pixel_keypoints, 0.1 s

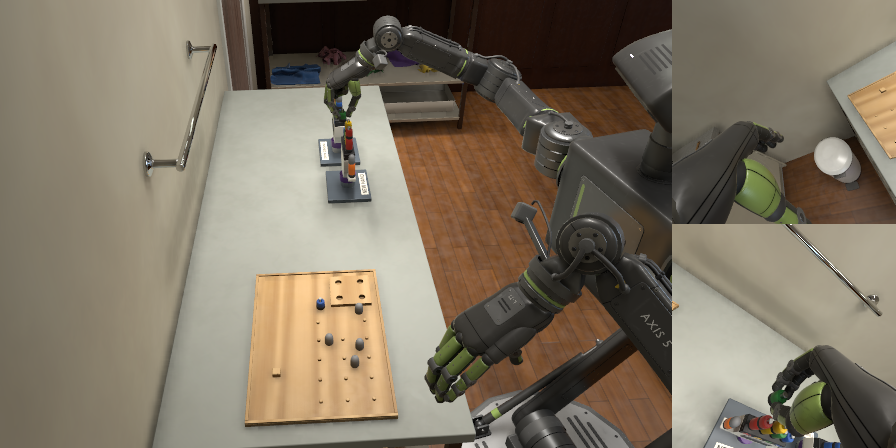R 16 -279 1479, 1 79 62, -100 -2 3, 9, tips 15 33 124, 24 58 125, 5 57 125, -10 43 56, -22 42 51. L 179 185 762, 1 79 61, 96 -18 21, 96, tips 15 12 123, 21 -106 124, 4 -106 125, -13 -107 122, -28 -104 102. Base. Camera 949, -1 -79 -61

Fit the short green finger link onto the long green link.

R509256528512322527505322527t503519493i498488496m500492496r500500500l500500500 L651613500 B500500500
